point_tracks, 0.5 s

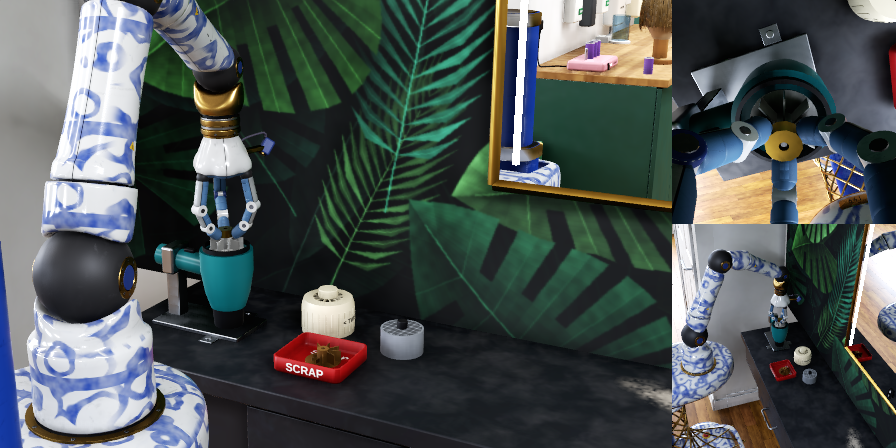R -172 6 1536, 1 95 30, 25 29 -92, 19, tips 0 -18 147, 15 9 147, -15 9 146. Base. Camera 1481, 0 -95 -30
0: (220.9, 152.0, 1.500)
1: (222.8, 223.3, 1.554)
2: (226.4, 230.7, 1.518)
3: (0.000, -0.018, 0.147)
4: (0.015, 0.009, 0.147)
5: (-0.015, 0.009, 0.146)
base: (0.000, 0.000, 0.000)

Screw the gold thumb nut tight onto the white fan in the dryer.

0: (220.9, 151.4, 1.500)
1: (224.6, 222.1, 1.558)
2: (224.4, 231.0, 1.514)
3: (0.000, -0.021, 0.146)
4: (0.019, 0.011, 0.146)
5: (-0.018, 0.011, 0.147)
